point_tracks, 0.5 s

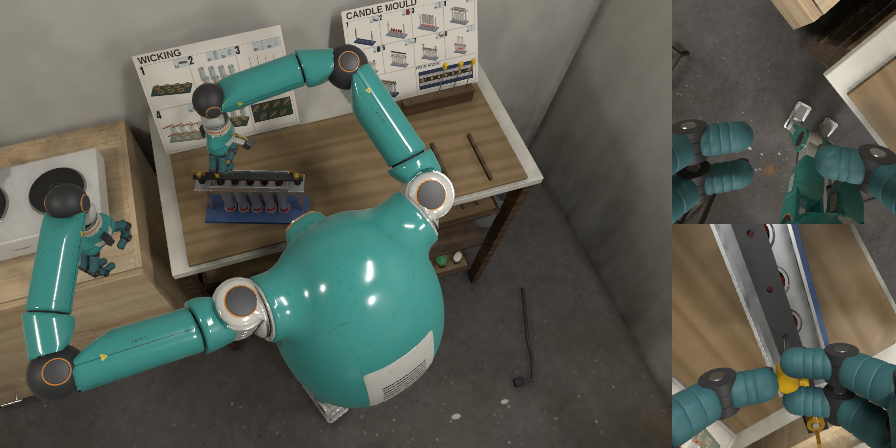R -266 -149 1329, 0 47 88, -29 85 -45, 1, tips 0 -11 129, 12 6 130, -12 6 130. L -488 71 1185, 1 47 88, 46 -79 41, 32, tips 0 25 129, 12 -24 131, -12 -24 131. Base. Camera 2193, -2 -47 -88
0: (218.9, 133.4, 1.222)
1: (229.5, 159.8, 1.333)
2: (226.3, 166.5, 1.324)
3: (0.000, -0.011, 0.129)
4: (0.012, 0.006, 0.130)
5: (-0.012, 0.006, 0.130)
10: (92.4, 230.6, 1.079)
11: (122.2, 245.9, 1.195)
12: (107.4, 264.8, 1.174)
13: (0.000, 0.025, 0.129)
14: (0.012, -0.024, 0.131)
15: (-0.012, -0.024, 0.131)
base: (0.000, 0.000, 0.000)

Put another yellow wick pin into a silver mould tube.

0: (220.8, 138.3, 1.238)
1: (231.1, 164.1, 1.349)
2: (228.1, 170.5, 1.340)
3: (0.000, -0.008, 0.127)
4: (0.012, 0.003, 0.128)
5: (-0.012, 0.003, 0.128)
13: (0.000, 0.026, 0.129)
15: (-0.012, -0.025, 0.131)
